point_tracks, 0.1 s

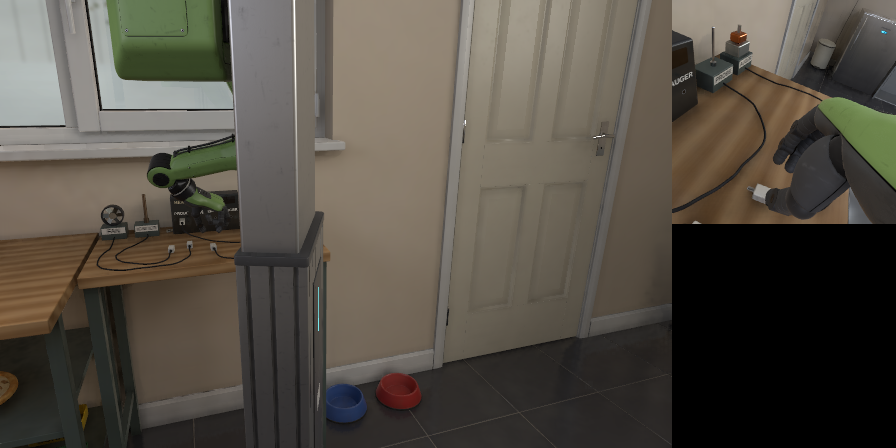R -349 9 1241, -10 83 55, 93 -12 35, 25, tips 15 27 124, 23 67 125, 6 67 125, -10 40 66. Base. Camera 1195, 1 -96 -28
0: (207.2, 188.9, 1.175)
1: (201.5, 227.4, 1.234)
2: (218.2, 225.4, 1.249)
3: (0.015, 0.027, 0.124)
4: (0.023, 0.067, 0.125)
5: (0.006, 0.067, 0.125)
6: (-0.010, 0.040, 0.066)
base: (0.000, 0.000, 0.000)

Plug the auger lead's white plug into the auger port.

0: (211.4, 192.5, 1.166)
1: (204.5, 231.4, 1.222)
2: (221.5, 229.6, 1.238)
3: (0.015, 0.026, 0.124)
